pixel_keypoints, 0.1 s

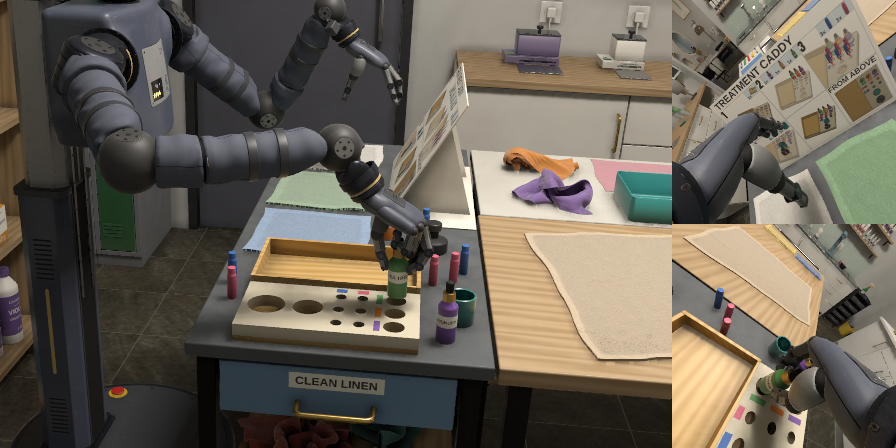R 102 64 1417, -3 92 38, 99 7 -8, 24, tips 15 26 124, 24 65 126, 6 66 125, -10 43 56, -22 42 51. L 81 -291 2018, -4 93 38, -99 -8 9, 96, tips 15 12 123, 21 -106 124, 4 -106 125, -13 -107 122, -28 -104 102. Base. Camera 689, 4 -93 -38

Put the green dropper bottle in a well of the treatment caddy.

R566458501552560501570562501t502517496i498490497m500493498r500500500l500500500 L536234500 B500500500
